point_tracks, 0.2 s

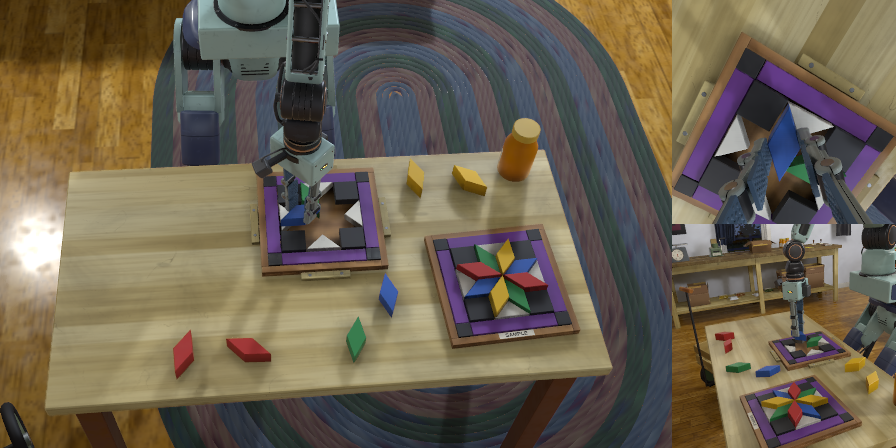R -64 -32 1567, -5 58 81, -78 -53 34, 31. Base. Camera 1334, 4 -58 -81
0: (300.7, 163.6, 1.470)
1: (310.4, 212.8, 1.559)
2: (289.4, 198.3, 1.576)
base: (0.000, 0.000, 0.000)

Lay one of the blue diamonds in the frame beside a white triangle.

0: (299.9, 165.4, 1.473)
1: (309.0, 213.3, 1.563)
2: (290.3, 200.6, 1.578)
